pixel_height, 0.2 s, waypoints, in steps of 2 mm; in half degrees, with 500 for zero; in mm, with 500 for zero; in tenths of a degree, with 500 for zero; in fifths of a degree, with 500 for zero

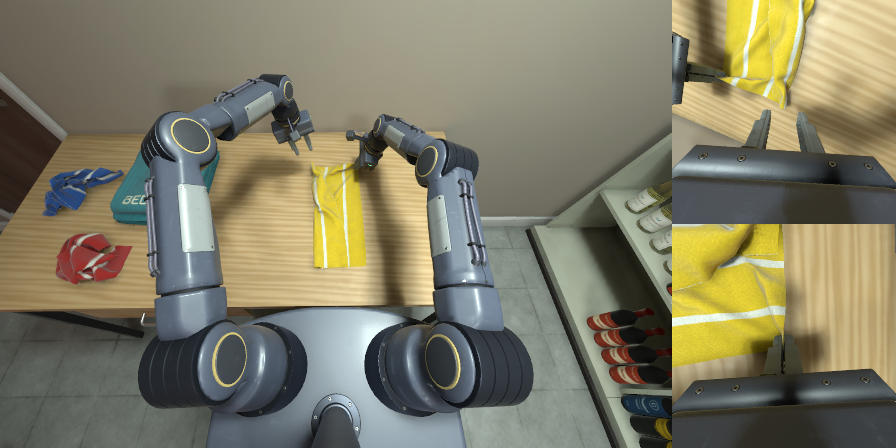R 75 757 671, -35 92 19, 3 -19 98, 2. L -104 638 637, 20 97 10, -95 22 -24, 34. Base. Head 0 60. Camera 1591, 0 87 49, 100 0 0

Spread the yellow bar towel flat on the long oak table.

R356165417500500500498 L302148476500500500500 B500500500 E500500
